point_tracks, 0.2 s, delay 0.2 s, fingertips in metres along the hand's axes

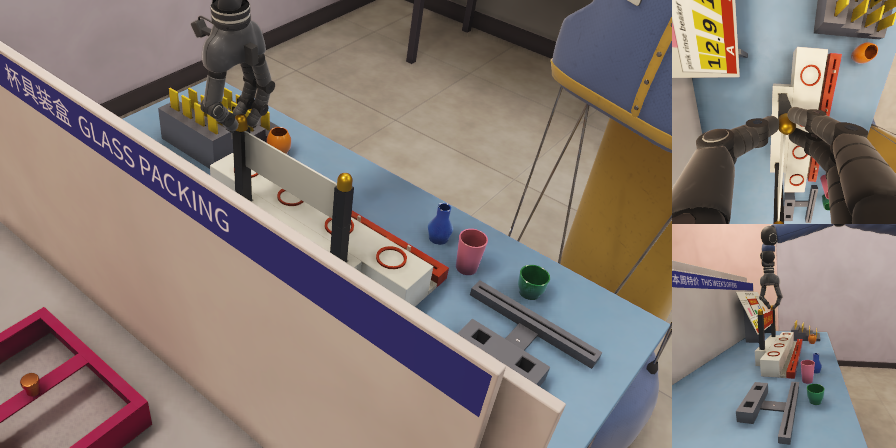R -167 -183 1240, -3 73 69, 66 -50 56, 10, tips 0 -17 176, 15 14 177, -15 17 178. Base. Camera 942, 6 -75 -65
0: (232.9, 53.6, 1.157)
1: (230.9, 119.6, 1.231)
2: (243.8, 112.2, 1.248)
3 thumb: (0.000, -0.017, 0.176)
4 index: (0.015, 0.014, 0.177)
5 middle: (-0.015, 0.017, 0.178)
base: (0.000, 0.000, 0.000)

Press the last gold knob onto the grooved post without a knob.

0: (233.7, 50.4, 1.155)
1: (228.5, 118.5, 1.225)
2: (247.5, 107.6, 1.250)
3 thumb: (0.000, -0.028, 0.176)
4 index: (0.015, 0.026, 0.178)
5 middle: (-0.015, 0.028, 0.178)
